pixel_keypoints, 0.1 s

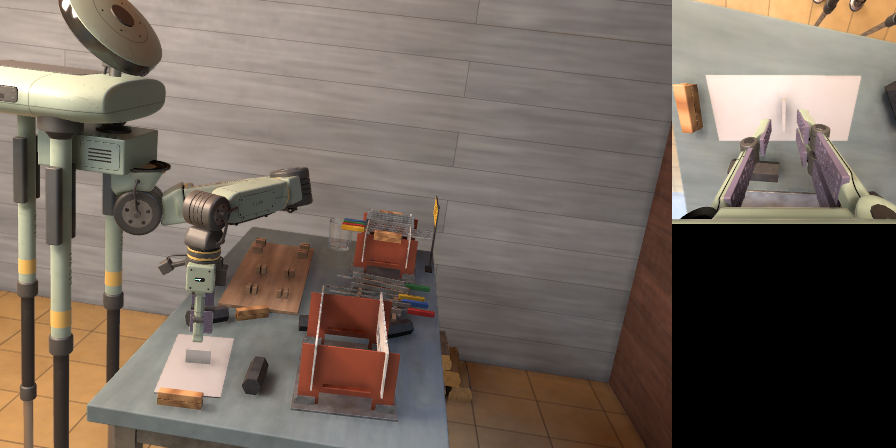R -272 209 1341, -11 96 27, -5 -28 96, 32. Base. Camera 659, 11 -96 -26

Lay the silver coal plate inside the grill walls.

R367575502362667501366651501
